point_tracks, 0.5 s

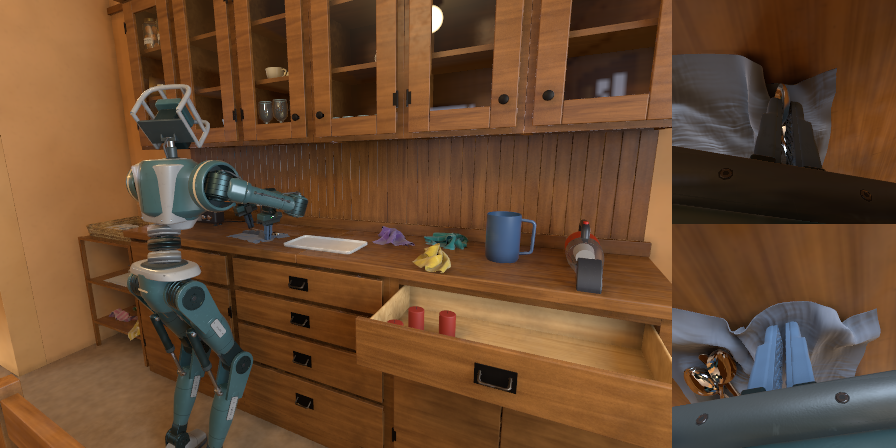R -328 63 1764, -9 96 28, -56 18 -81, 6. L -447 7 1924, 22 91 34, 73 -39 56, 6. Base. Camera 599, -3 -98 -20
0: (267.8, 212.1, 1.731)
1: (268.7, 235.5, 1.775)
2: (265.0, 236.7, 1.754)
10: (242.9, 203.0, 1.883)
11: (252.0, 223.4, 1.932)
12: (247.7, 225.3, 1.917)
base: (0.000, 0.000, 0.000)

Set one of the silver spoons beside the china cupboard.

0: (267.9, 212.7, 1.731)
1: (269.0, 236.1, 1.775)
2: (264.9, 237.4, 1.752)
10: (241.9, 202.8, 1.893)
11: (250.9, 223.1, 1.942)
12: (246.7, 225.0, 1.927)
